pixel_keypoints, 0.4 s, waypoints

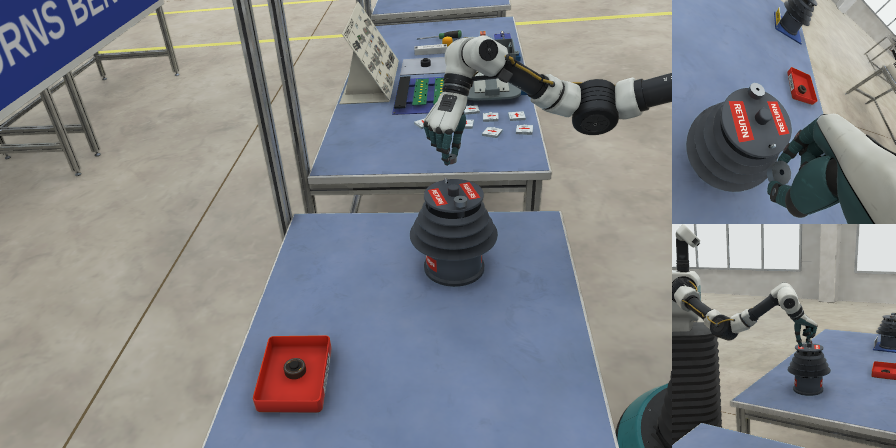R 260 -154 1386, 12 82 55, -57 51 -64, 11, tips 15 30 124, 15 65 125, 7 45 63, -10 43 56, -22 41 51. Base. Camera 923, -12 -82 -56

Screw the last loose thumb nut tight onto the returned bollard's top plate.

R606335470610406470606413473t501514496i502487497m500500500r500500500l500500500
